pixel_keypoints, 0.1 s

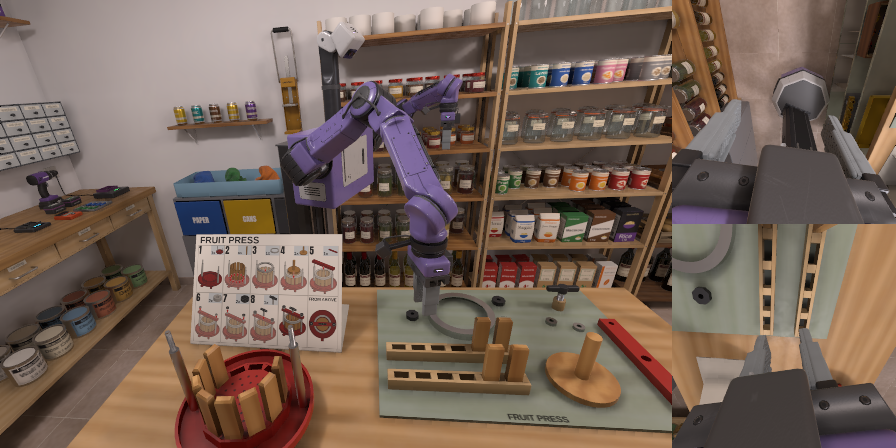R 187 165 664, 6 92 40, 15 38 -91, 35. L 440 -321 1265, 7 91 40, -29 40 -87, 94. Base. Camera 625, -7 -91 -40

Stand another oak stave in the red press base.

R620535508611598508621622508 L610332500 B500500500
